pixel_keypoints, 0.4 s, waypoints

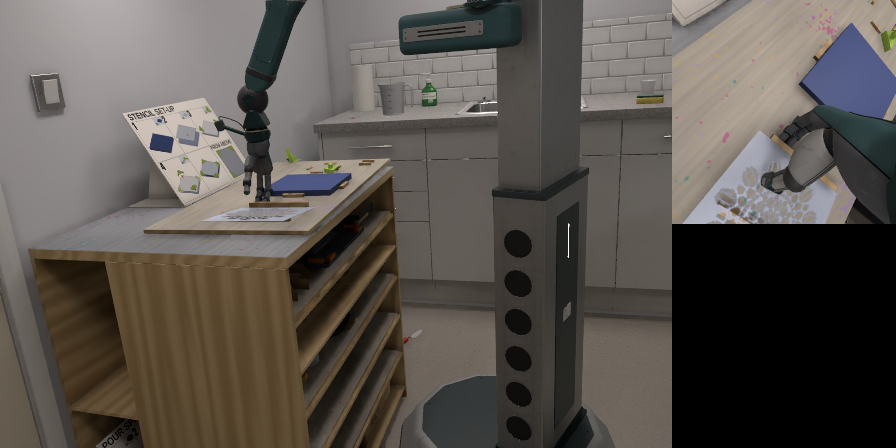R -207 -72 1492, -12 94 -32, 32 34 88, 55, tips 15 12 124, 21 81 125, 4 82 125. Base. Camera 1227, -9 -96 -28

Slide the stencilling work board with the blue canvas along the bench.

R417398468403457472414470464t500500500i500495500m500486497 B500500500
